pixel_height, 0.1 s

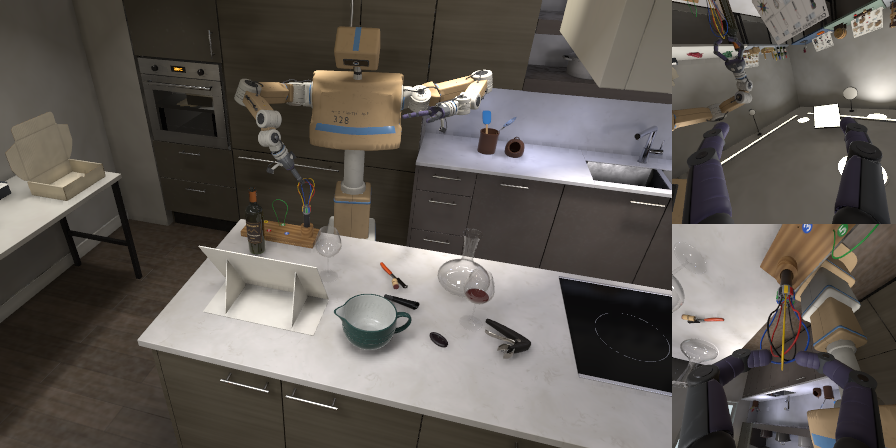R -129 892 1741, 49 86 16, -34 2 94, 24, tips 0 -21 130, 0 20 131. L 328 631 1780, -86 7 -51, 48 -20 -85, 126, tips 0 75 146, 0 -74 147. Base. Camera 1190, 1 53 85, 100 -2 0

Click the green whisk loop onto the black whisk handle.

R300178305501501500500t500500500i500501500 L416117559 B500500500
